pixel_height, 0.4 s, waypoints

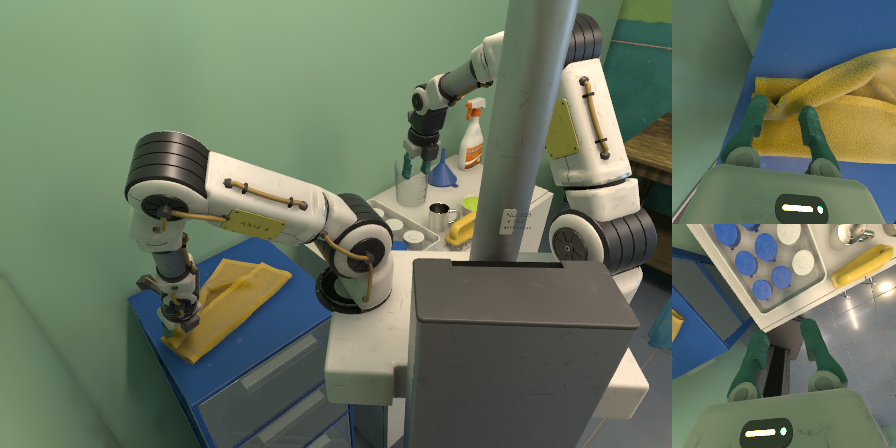R 162 515 914, -9 98 19, 91 1 41, 36. L -381 692 620, -36 88 32, 67 0 74, 36. Camera 748, -4 59 81, 100 6 0

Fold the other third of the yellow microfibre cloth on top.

R415169233500500500500 L186294086495482491500
